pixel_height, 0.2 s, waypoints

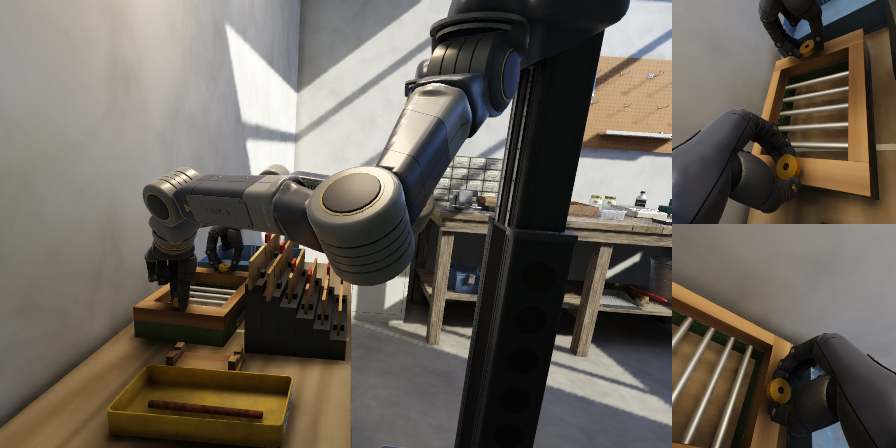R -243 291 820, 0 100 0, -96 1 29, 21, tips 14 29 124, 24 65 125, 5 64 125, -10 41 57, -22 41 52. L -263 291 618, -1 100 -1, 48 0 -88, 21, tips 15 -29 124, 24 -65 126, 6 -64 125, -10 -42 56, -22 -41 51. Base. Camera 369, 1 21 98, 100 -7 0

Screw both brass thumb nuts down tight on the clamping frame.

R224264079501546500486t503515496i499493498m500494498r499501499l500501499 L181299078501547499486t500489497i499509498m500507497r499500500l500500500 B500500500
